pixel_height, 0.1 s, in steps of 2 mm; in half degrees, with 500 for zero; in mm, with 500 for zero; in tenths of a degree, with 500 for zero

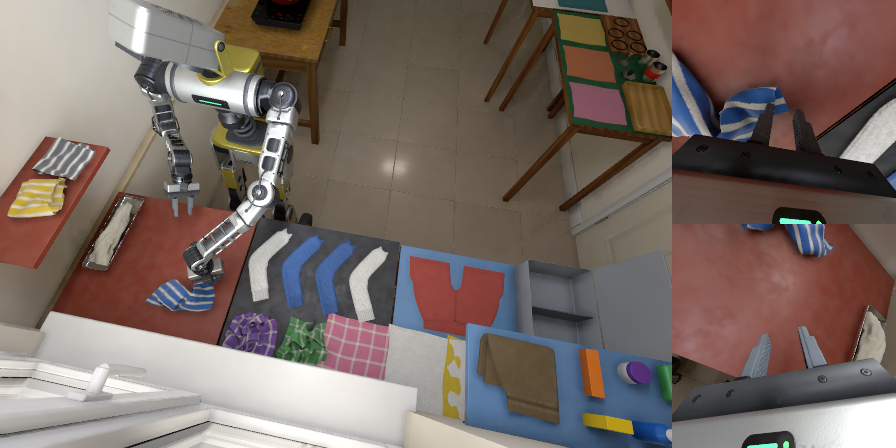R -558 1100 579, -16 77 -62, -76 -49 -42, 39. L -426 1172 343, -4 100 -1, 96 4 29, 27. Base. Camera 1980, 2 90 44, 100 -2 0

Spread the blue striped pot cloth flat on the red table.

R182211440 L214277402500499500500 B500500500
